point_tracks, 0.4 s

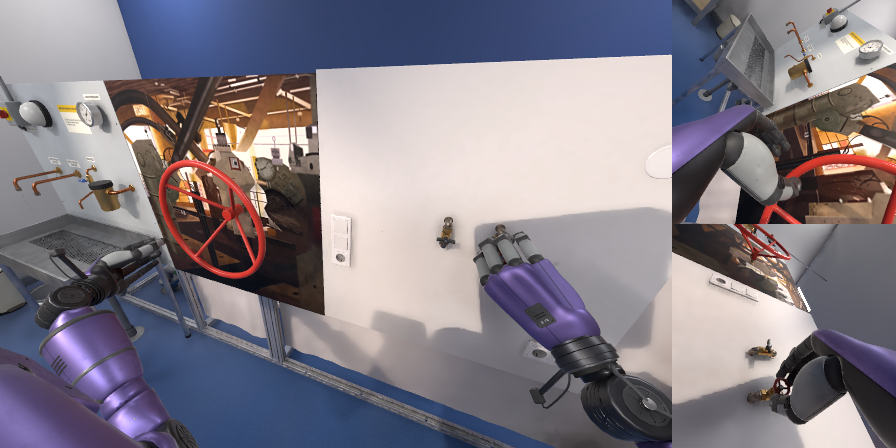R 444 93 665, 37 -43 82, -79 -62 3, 34, tips 27 50 216, 36 112 219, 7 111 218, -22 108 213, -48 112 191. L -696 76 950, 48 -45 75, 81 -11 -58, 66, tips 26 -36 217, 37 -128 219, 7 -128 219, -22 -129 213, -48 -133 191. Camera 1558, -1 -89 -47
0: (510.2, 286.2, 0.566)
1: (508.8, 263.8, 0.664)
2: (492.4, 251.3, 0.666)
3: (0.027, 0.050, 0.216)
4: (0.036, 0.112, 0.219)
5: (0.007, 0.111, 0.218)
6: (-0.022, 0.108, 0.213)
7: (-0.048, 0.112, 0.191)
10: (117.4, 260.5, 0.860)
11: (157.6, 242.1, 0.925)
12: (148.9, 243.4, 0.975)
13: (0.026, -0.036, 0.217)
14: (0.037, -0.128, 0.219)
15: (0.007, -0.128, 0.219)
16: (-0.022, -0.129, 0.213)
17: (-0.048, -0.133, 0.191)

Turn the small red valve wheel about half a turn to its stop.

0: (510.2, 286.6, 0.564)
1: (506.1, 262.4, 0.663)
2: (495.0, 252.8, 0.663)
3: (0.029, 0.080, 0.207)
4: (0.036, 0.094, 0.214)
5: (0.007, 0.105, 0.216)
10: (117.2, 260.5, 0.859)
11: (157.4, 242.1, 0.925)
12: (148.7, 243.5, 0.975)
13: (0.027, -0.035, 0.217)
